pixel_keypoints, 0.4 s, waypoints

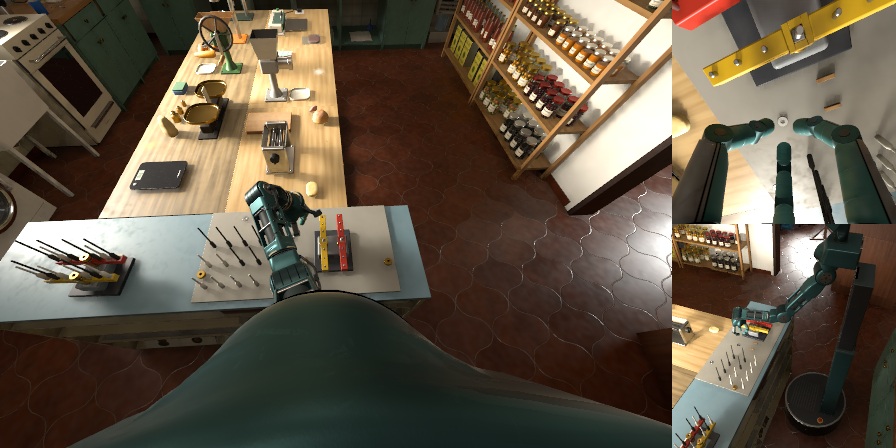R -139 7 875, 2 52 85, -75 58 -33, 26, tips 0 -22 151, 18 11 151, -18 11 151. Base. Camera 863, 0 -53 -85

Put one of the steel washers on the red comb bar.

R449479566457502557451512558t500498501i502501502m497501502 B500500500
